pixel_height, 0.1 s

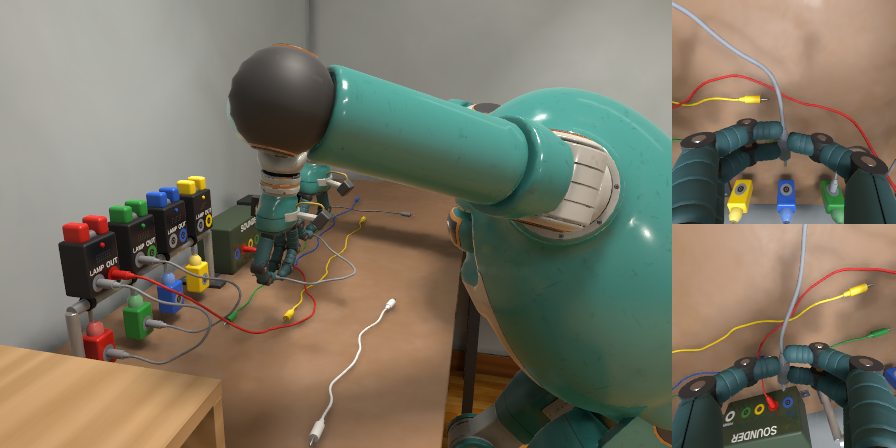R -57 305 942, -14 99 8, -53 -1 -85, 3, tips 0 -11 129, 12 8 130, -12 9 131. L -101 325 774, -11 99 4, -31 1 -95, 3, tips 0 11 129, 12 -9 129, -12 -10 131. Base. Camera 414, 0 29 96, 100 0 0

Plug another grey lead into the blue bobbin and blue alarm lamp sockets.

R302235110500500500497t500515490i500489493m500486492 L266280089500500500497t500485490i500510494m500515492 B500500500
